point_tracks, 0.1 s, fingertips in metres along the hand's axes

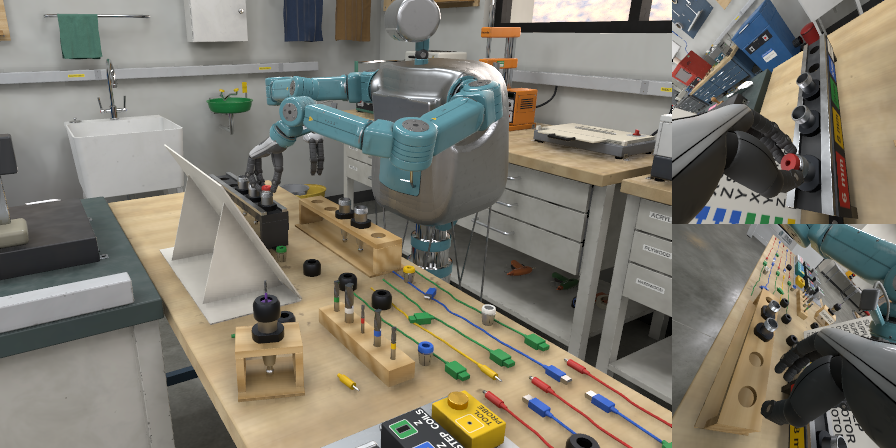R -57 -152 1462, 0 94 34, 16 33 -93, 38, tips 15 20 124, 24 74 126, 6 74 125. L -174 -95 1362, 0 94 34, 90 15 -41, 19, tips 15 -29 124, 24 -63 126, 5 -62 124. Base. Camera 521, 0 -94 -34
0: (313.3, 121.9, 1.422)
1: (312.7, 164.1, 1.489)
2: (315.4, 169.2, 1.435)
3 thumb: (0.015, 0.020, 0.124)
4 index: (0.024, 0.074, 0.126)
5 middle: (0.006, 0.074, 0.125)
10: (263.8, 137.8, 1.321)
11: (272.5, 186.2, 1.354)
12: (259.2, 184.3, 1.370)
13 thumb: (0.015, -0.029, 0.124)
14 index: (0.024, -0.063, 0.126)
15 middle: (0.005, -0.062, 0.124)
base: (0.000, 0.000, 0.000)

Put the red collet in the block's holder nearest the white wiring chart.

0: (313.2, 121.9, 1.422)
1: (312.6, 164.1, 1.490)
2: (315.3, 169.2, 1.435)
10: (263.8, 134.2, 1.318)
11: (272.8, 182.7, 1.350)
12: (259.5, 181.0, 1.366)
13 thumb: (0.015, -0.030, 0.124)
14 index: (0.024, -0.064, 0.125)
15 middle: (0.005, -0.064, 0.124)
